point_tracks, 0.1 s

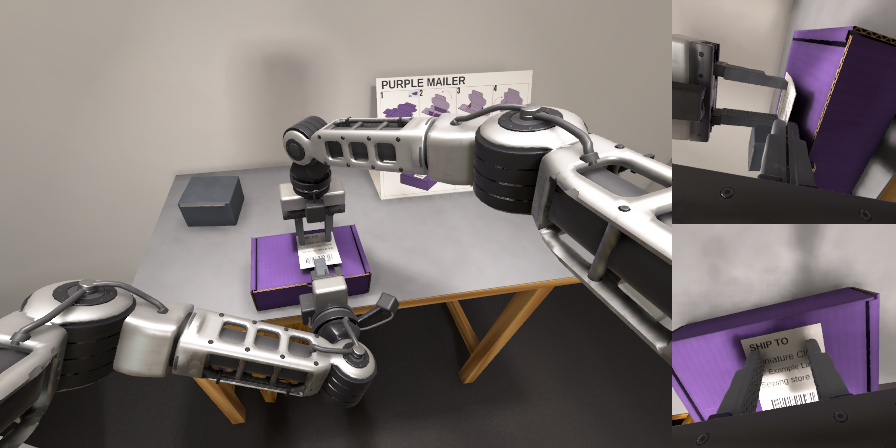R -42 25 605, 0 73 68, 98 -13 14, 42. L -28 77 548, -20 -51 84, 4 85 52, 0. Base. Camera 1295, 0 -73 -69
0: (310.6, 186.8, 0.523)
1: (298.4, 237.5, 0.601)
2: (329.2, 233.3, 0.610)
10: (331.8, 316.3, 0.448)
11: (319.7, 269.9, 0.554)
12: (319.0, 261.3, 0.543)
base: (0.000, 0.000, 0.000)

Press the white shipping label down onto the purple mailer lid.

0: (311.1, 190.7, 0.528)
1: (298.7, 240.3, 0.606)
2: (329.3, 236.1, 0.615)
10: (331.9, 316.7, 0.447)
11: (319.8, 270.2, 0.553)
12: (319.1, 261.6, 0.543)
